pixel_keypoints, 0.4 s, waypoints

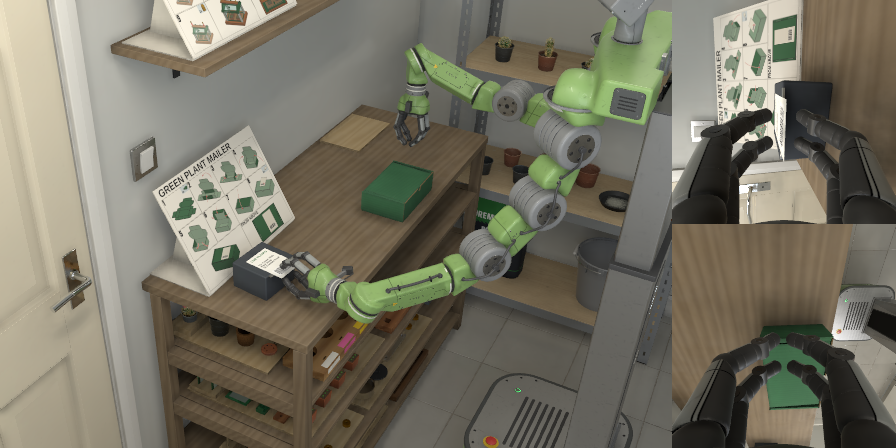R 228 -258 2534, -6 89 46, 88 26 -40, 6, tips 19 -11 147, 18 11 147, -18 11 147, -18 -11 147. L -112 116 2064, -71 -25 66, 12 88 47, 26, tips 18 21 147, 18 -21 146, -18 -21 147, -18 21 147. Base. Camera 1306, 2 -84 -55

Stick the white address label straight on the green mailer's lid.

R577318500568372501578376499t500500500i500501500m500500500r500500500 L485589501454580502450553501t500500500i500500500m500500500r500500500 B500500500
